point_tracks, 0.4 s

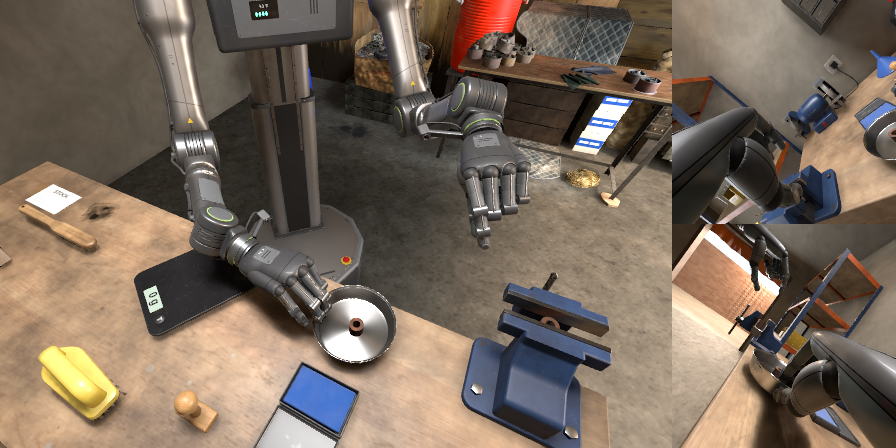R -27 151 622, 54 78 32, 67 -17 -73, 0, tips 18 47 147, 23 62 149, 5 63 150, -15 72 144, -32 60 130. L 225 14 518, 10 99 13, 28 -15 95, 38, tips 18 -17 148, 18 -95 149, 7 -52 88, -11 -48 79, -25 -47 70. Camera 1463, -1 -71 -71
0: (282.4, 255.8, 0.584)
1: (317.1, 303.2, 0.630)
2: (323.8, 303.3, 0.615)
3: (0.018, 0.047, 0.147)
4: (0.023, 0.062, 0.149)
5: (0.005, 0.063, 0.150)
6: (-0.015, 0.072, 0.144)
7: (-0.032, 0.060, 0.130)
10: (475.7, 153.9, 0.502)
11: (476.6, 228.5, 0.546)
12: (481.7, 235.2, 0.490)
13: (0.018, -0.017, 0.148)
14: (0.018, -0.095, 0.149)
15: (0.007, -0.052, 0.088)
16: (-0.011, -0.048, 0.079)
17: (-0.025, -0.047, 0.070)

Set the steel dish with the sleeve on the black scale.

0: (278.5, 249.2, 0.583)
1: (316.6, 298.4, 0.619)
2: (322.9, 297.6, 0.604)
3: (0.021, 0.074, 0.135)
4: (0.023, 0.046, 0.142)
5: (0.006, 0.053, 0.144)
6: (-0.015, 0.071, 0.143)
14: (0.018, -0.094, 0.149)
